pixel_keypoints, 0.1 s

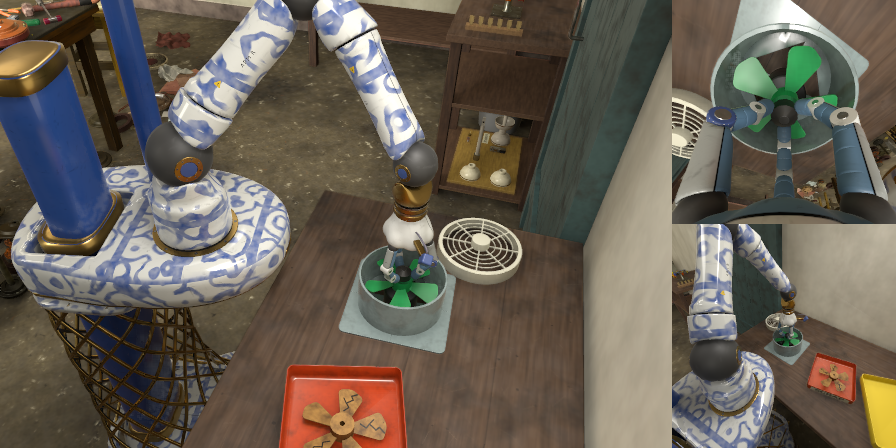R 131 90 1079, 0 75 66, -96 -18 22, 27, tips 0 -22 146, 19 12 147, -18 11 147. Base. Camera 879, 0 -75 -66

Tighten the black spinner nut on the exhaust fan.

R571499501580569503552566498t500498500i502500500m500501500
